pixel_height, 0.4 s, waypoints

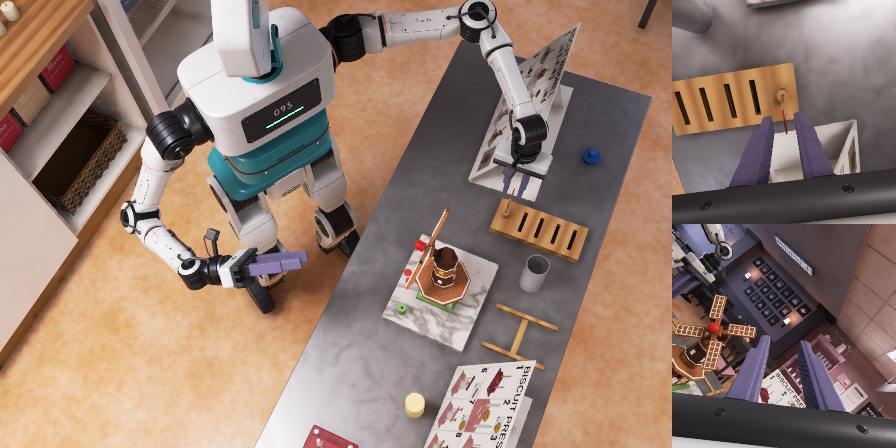R -180 1391 647, 97 -24 -1, -18 -69 -70, 36. L 347 1593 924, 0 100 -2, -90 0 44, 26. Base. Camera 1725, -6 88 47, 100 7 0

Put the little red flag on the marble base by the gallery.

R298259335500500500500 L511194100501499501497 B500500500
